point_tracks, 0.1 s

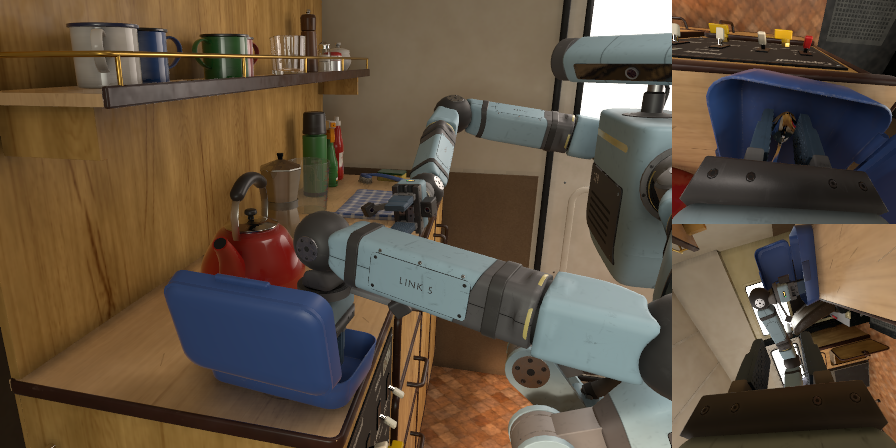R 113 -8 977, -44 36 -83, 12 93 34, 40. L -16 187 724, 0 95 30, -37 28 -89, 27. Camera 1212, 0 -96 -29
0: (416.5, 197.9, 1.077)
1: (395.1, 203.3, 0.967)
2: (397.6, 233.6, 0.988)
10: (323.0, 278.7, 0.689)
11: (316.5, 368.9, 0.703)
12: (330.1, 351.4, 0.745)

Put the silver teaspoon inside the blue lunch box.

0: (416.0, 198.1, 1.076)
1: (394.5, 203.7, 0.967)
2: (397.2, 234.0, 0.988)
10: (322.4, 282.0, 0.690)
11: (320.5, 366.7, 0.717)
12: (326.3, 359.2, 0.735)
